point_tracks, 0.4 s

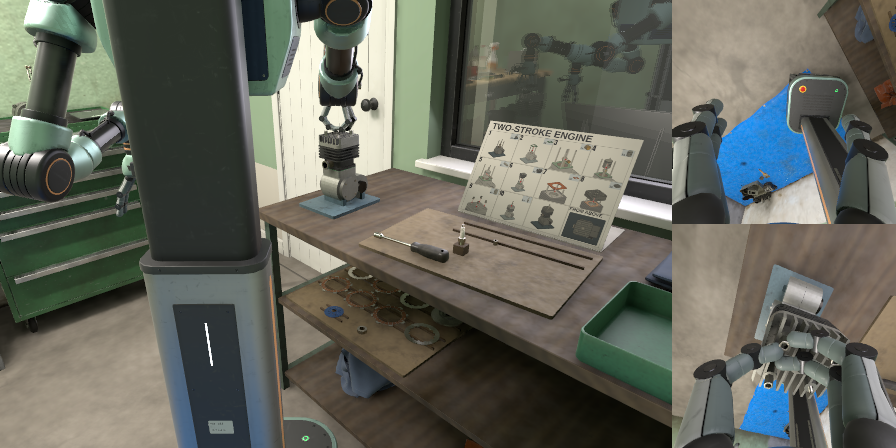R 5 -297 1455, 2 92 40, 91 14 -38, 0, tips 0 -10 129, 12 11 132, -12 -2 127. L -474 -38 1149, 3 92 39, 100 -2 -3, 126, tips 0 75 145, 12 -74 147, -12 -74 147. Base. Camera 540, -2 -92 -40
0: (335.9, 92.8, 1.407)
1: (333.8, 130.9, 1.459)
2: (339.5, 131.3, 1.452)
3: (0.000, -0.010, 0.129)
4: (0.012, 0.011, 0.132)
5: (-0.012, -0.002, 0.127)
10: (139.7, 162.3, 1.101)
11: (177.3, 207.5, 1.147)
12: (120.8, 208.5, 1.151)
13: (0.000, 0.075, 0.145)
14: (0.012, -0.074, 0.147)
15: (-0.012, -0.074, 0.147)
base: (0.000, 0.000, 0.000)

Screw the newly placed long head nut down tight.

0: (335.5, 92.8, 1.409)
1: (334.3, 130.5, 1.465)
2: (338.4, 131.5, 1.451)
3: (0.000, 0.008, 0.116)
4: (0.012, -0.011, 0.117)
5: (-0.012, -0.009, 0.121)
10: (139.8, 162.2, 1.102)
11: (177.5, 207.3, 1.147)
12: (121.0, 208.5, 1.151)
